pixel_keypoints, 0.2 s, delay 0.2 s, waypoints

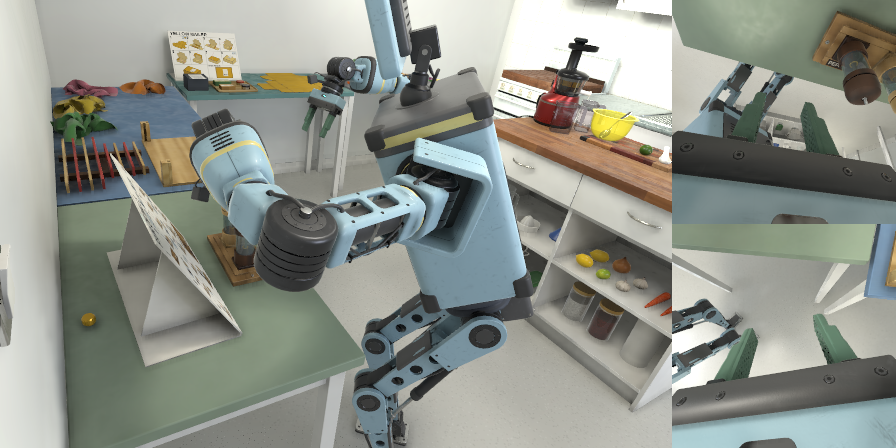R -69 -296 1411, -41 91 9, -75 -39 54, 66. L -157 -13 923, 24 70 67, -55 -47 69, 42. Base. Camera 678, 11 -87 -49

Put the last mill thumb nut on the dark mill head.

R493307499487365500468354500 L390501377401539404427556425 B500500500
